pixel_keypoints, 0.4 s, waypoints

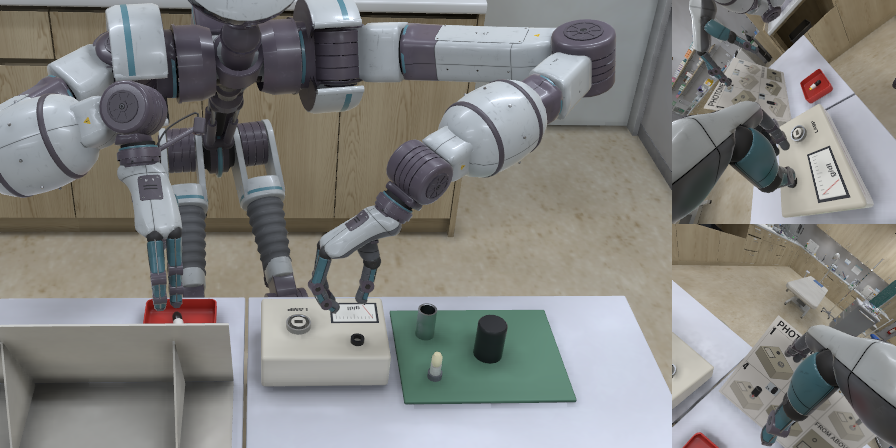R -267 70 1519, -4 81 58, 25 57 -78, 119, tips 21 -14 152, 30 130 154, 6 130 155. L 18 122 1659, 0 91 42, 96 -12 27, 33, tips 21 -32 154, 30 -85 155, 5 -85 155. Camera 1935, 5 -81 -58

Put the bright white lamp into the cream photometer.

R325471500324527500334607500 L599555480608637491577644490t500500500i500500500m500500500
